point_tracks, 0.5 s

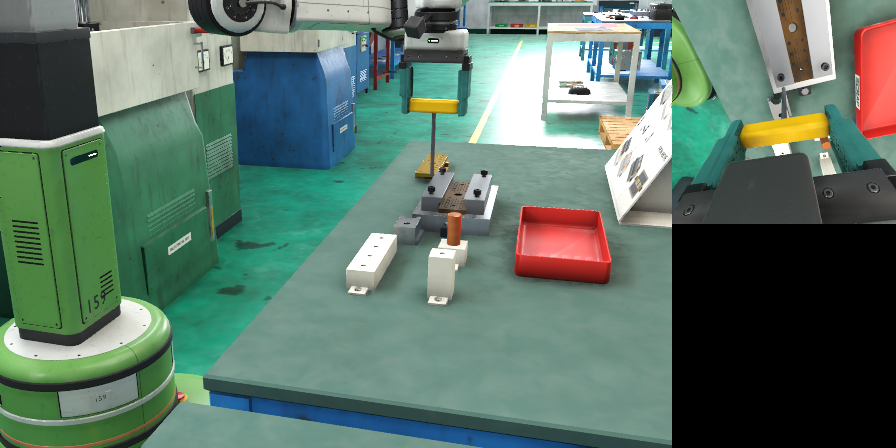R 162 -193 1198, 1 95 31, 94 9 -31, 83. Base. Camera 398, -1 -95 -31
0: (435.9, 30.6, 1.161)
1: (402.9, 104.4, 1.214)
2: (464.5, 107.1, 1.182)
base: (0.000, 0.000, 0.000)

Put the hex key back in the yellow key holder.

0: (440.2, 33.9, 1.057)
1: (411.9, 112.8, 1.123)
2: (464.1, 119.4, 1.065)
